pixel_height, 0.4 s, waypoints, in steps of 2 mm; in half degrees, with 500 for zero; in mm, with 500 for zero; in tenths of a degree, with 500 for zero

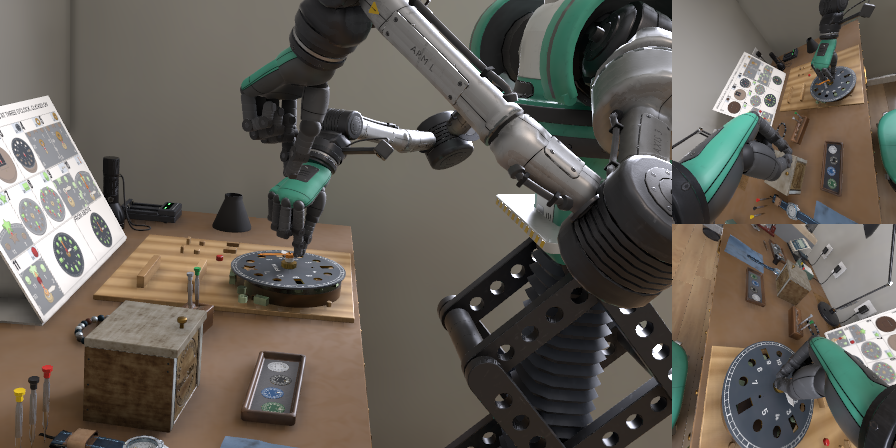R -27 339 1109, -1 100 -1, -54 -1 -84, 0, tips 15 41 125, 17 52 126, 6 43 74, -10 40 66, -22 39 59. L -37 144 777, 0 100 0, 59 0 -81, 0, tips 14 -41 123, 18 -52 126, 6 -44 68, -10 -42 60, -21 -40 54. Base. Camera 1206, 2 26 97, 100 -10 0

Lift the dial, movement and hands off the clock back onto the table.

R299238442500485500531t500470499i498529500m500500500r500500500l500500500 L289165531500500499500t500497500i501503500m500500499r500500500l500500499 B500500500
